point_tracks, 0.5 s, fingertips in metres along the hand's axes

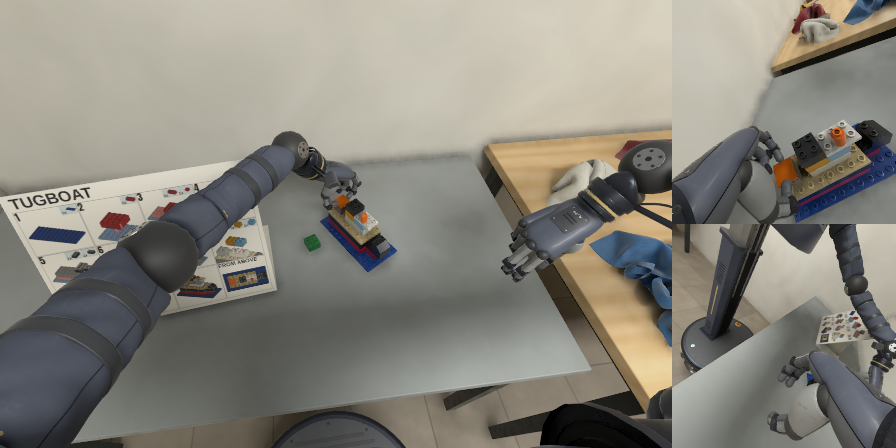R 343 78 561, 0 60 80, -95 26 -20, 43, tips 15 18 125, 24 75 125, 6 76 126, -10 40 66, -21 39 59. L 16 -53 786, 8 69 72, -77 50 -39, 15, tips 16 -25 107, 17 -67 109, 6 -45 63, -10 -43 56, -22 -41 51. Base. Camera 666, 0 -61 -79
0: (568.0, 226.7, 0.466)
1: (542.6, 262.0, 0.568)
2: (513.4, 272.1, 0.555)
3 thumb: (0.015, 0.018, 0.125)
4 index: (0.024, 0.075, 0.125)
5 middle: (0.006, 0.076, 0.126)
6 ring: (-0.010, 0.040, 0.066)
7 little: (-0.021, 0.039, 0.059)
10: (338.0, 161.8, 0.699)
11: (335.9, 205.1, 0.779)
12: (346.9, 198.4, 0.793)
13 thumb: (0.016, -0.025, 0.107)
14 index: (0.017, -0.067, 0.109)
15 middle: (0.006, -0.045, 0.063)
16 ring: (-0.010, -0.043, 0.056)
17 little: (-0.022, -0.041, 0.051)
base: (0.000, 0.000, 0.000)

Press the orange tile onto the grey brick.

0: (567.8, 226.4, 0.466)
1: (542.6, 261.7, 0.568)
2: (513.3, 271.9, 0.556)
6 ring: (-0.010, 0.039, 0.066)
10: (337.8, 162.1, 0.702)
11: (338.1, 203.7, 0.785)
12: (344.4, 199.8, 0.793)
13 thumb: (0.017, -0.042, 0.100)
14 index: (0.020, -0.051, 0.100)
16 ring: (-0.010, -0.044, 0.055)
17 little: (-0.021, -0.041, 0.052)
